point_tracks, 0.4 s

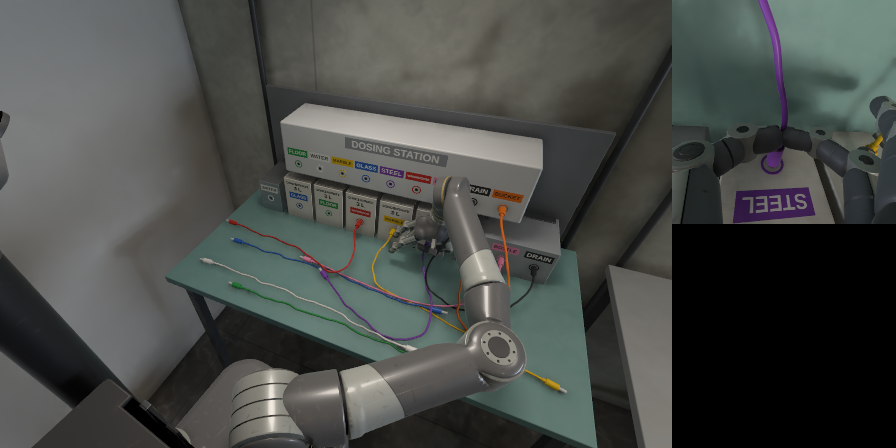R 278 80 1087, -4 56 83, -95 -28 14, 0, tips 0 -13 159, 30 94 177, 0 7 162, -30 94 176. Base. Camera 1648, -2 -76 -65
0: (433.4, 227.6, 0.988)
1: (425.9, 249.3, 1.086)
2: (419.7, 247.5, 1.088)
3: (0.000, -0.013, 0.159)
4: (0.030, 0.094, 0.177)
5: (0.000, 0.007, 0.162)
6: (-0.030, 0.094, 0.176)
base: (0.000, 0.000, 0.000)

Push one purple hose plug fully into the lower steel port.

0: (434.5, 223.9, 1.003)
1: (427.4, 245.5, 1.101)
2: (421.0, 243.7, 1.104)
3: (0.000, 0.007, 0.145)
4: (0.030, 0.095, 0.176)
5: (0.000, -0.025, 0.136)
6: (-0.030, 0.095, 0.176)
base: (0.000, 0.000, -0.001)
